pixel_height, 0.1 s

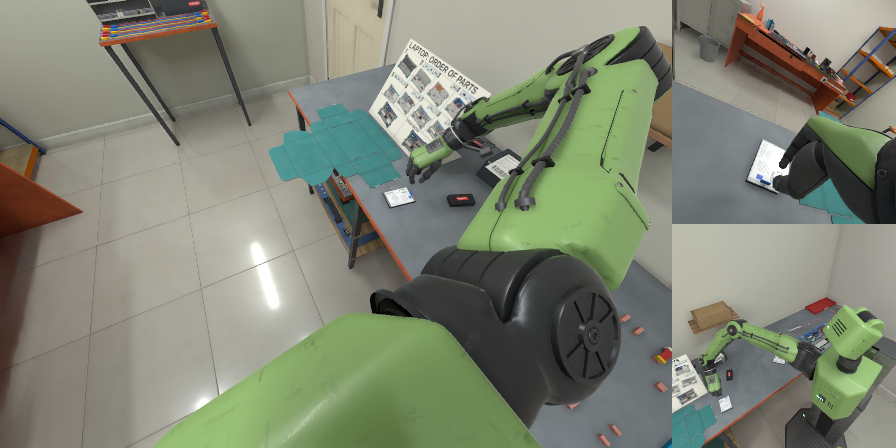R 255 546 489, 0 100 0, -99 0 -13, 5, tips 15 32 124, 16 61 126, 6 44 75, -10 40 66. Base. Camera 623, 0 86 52, 100 0 0

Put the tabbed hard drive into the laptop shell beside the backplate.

R416180072500500500501t500500500i500501500m500501500r500500501 B500500500
